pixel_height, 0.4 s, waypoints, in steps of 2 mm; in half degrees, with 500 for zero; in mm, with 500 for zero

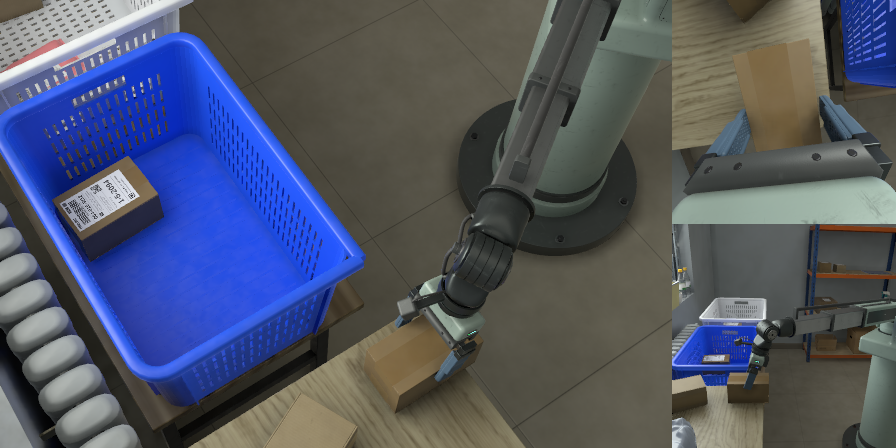R 178 1369 555, -27 95 -18, -55 0 83, 94. Camera 2202, 3 87 49, 100 -3 0

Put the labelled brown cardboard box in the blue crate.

R424344416500500500492
